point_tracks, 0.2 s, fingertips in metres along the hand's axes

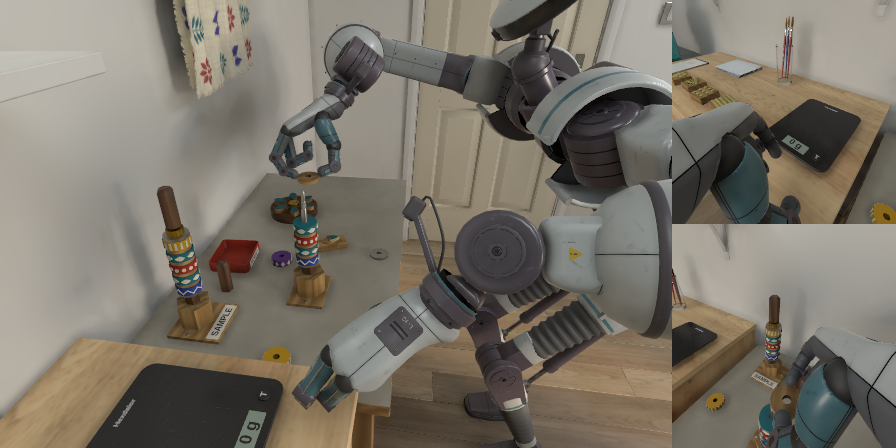R -56 -91 821, 6 100 7, -100 6 -3, 22, tips 24 28 134, 25 86 135, 9 55 79. L -1 188 516, -33 58 74, 69 -39 61, 36, tips 23 -19 141, 23 -97 143, 8 -54 93. Camera 605, -2 -86 -50
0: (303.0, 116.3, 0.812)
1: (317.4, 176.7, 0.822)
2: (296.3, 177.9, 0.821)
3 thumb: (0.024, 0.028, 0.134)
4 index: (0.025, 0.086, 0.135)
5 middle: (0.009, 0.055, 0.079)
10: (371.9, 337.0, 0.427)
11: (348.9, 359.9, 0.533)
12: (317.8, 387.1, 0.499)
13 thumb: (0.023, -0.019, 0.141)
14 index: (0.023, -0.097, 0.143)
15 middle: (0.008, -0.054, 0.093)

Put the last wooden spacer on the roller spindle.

0: (299.4, 120.9, 0.797)
1: (308.6, 182.9, 0.805)
2: (294.9, 183.3, 0.805)
3 thumb: (0.024, 0.034, 0.132)
4 index: (0.026, 0.078, 0.132)
5 middle: (0.009, 0.055, 0.080)
10: (371.9, 336.4, 0.427)
11: (348.8, 359.3, 0.534)
12: (317.7, 386.4, 0.500)
14 index: (0.023, -0.098, 0.144)
15 middle: (0.008, -0.055, 0.093)
